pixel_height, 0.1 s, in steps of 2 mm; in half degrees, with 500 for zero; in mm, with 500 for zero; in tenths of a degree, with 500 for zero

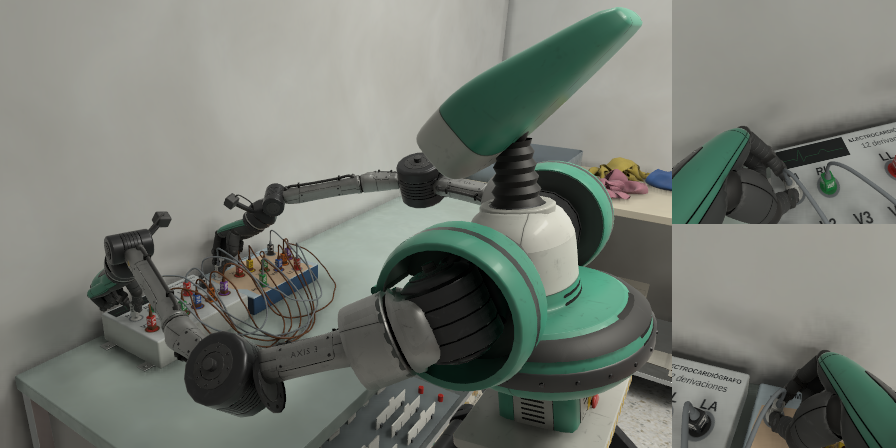R -266 549 1204, -26 93 -27, -70 1 72, 0, tips 17 37 123, 16 58 124, 7 45 63, -10 43 56, -22 42 51. L -393 529 972, 17 93 34, 91 -2 -42, 0, tips 16 -36 124, 16 -58 125, 6 -45 63, -10 -43 56, -22 -42 51. Base. Camera 1419, 1 34 94, 100 -2 0

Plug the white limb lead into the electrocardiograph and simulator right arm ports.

R219269432500500499501t501528487i505473486m500500500r500500500l500500500 L132308442499500499499t502470486i506530484m500500500r500500500l500500500
